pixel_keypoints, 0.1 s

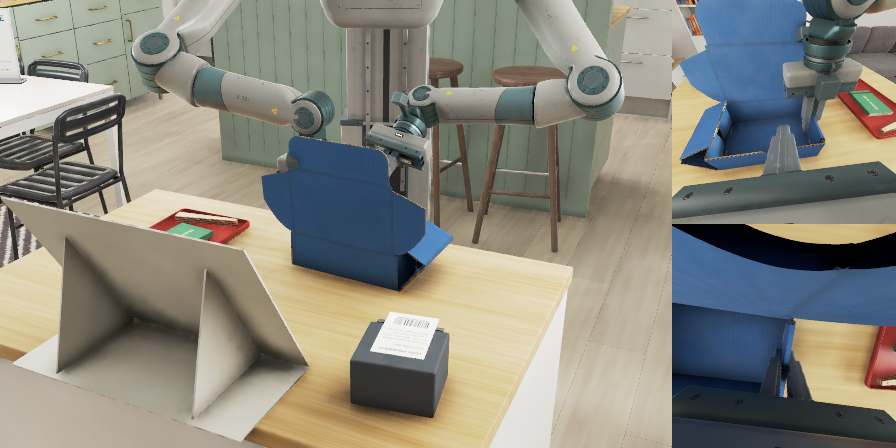R -49 30 1542, -2 91 42, -87 -22 44, 9. L 54 -50 1531, -52 76 -39, -83 -33 45, 0. Base. Camera 674, -2 -92 -40

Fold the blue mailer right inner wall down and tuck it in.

R476439500479524502468521500 L526396515491456513498461513 B500500500
